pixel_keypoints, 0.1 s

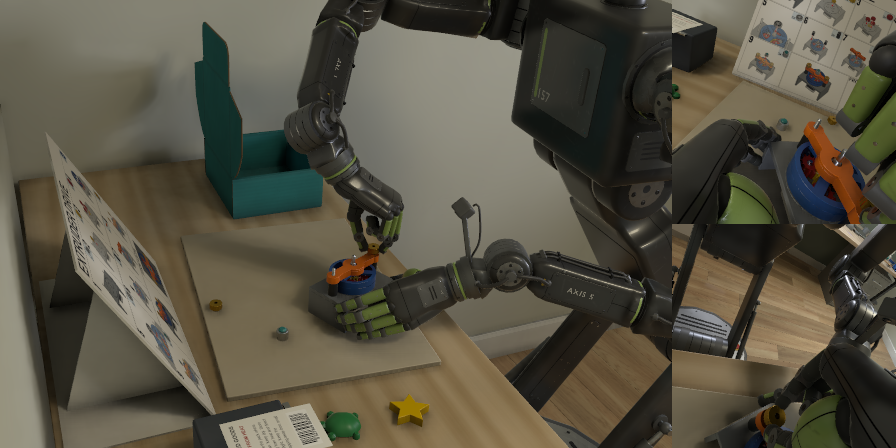R 61 34 1245, -5 88 47, 99 10 -8, 6, tips 15 31 124, 16 60 125, 6 44 70, -10 40 61, -21 40 55. L 50 113 1227, -65 17 74, 68 -32 66, 96, tips 16 17 121, 22 -111 121, 5 -110 125, -12 -103 122, -28 -104 103. Base. Camera 1529, 5 -88 -48

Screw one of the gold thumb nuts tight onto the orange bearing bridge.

R543428500531529500543530500t501505499i501494498m500500497r500501497l500500498 L586594499554587499506629500t499487503i498514504m499511501r500501500 B500500500
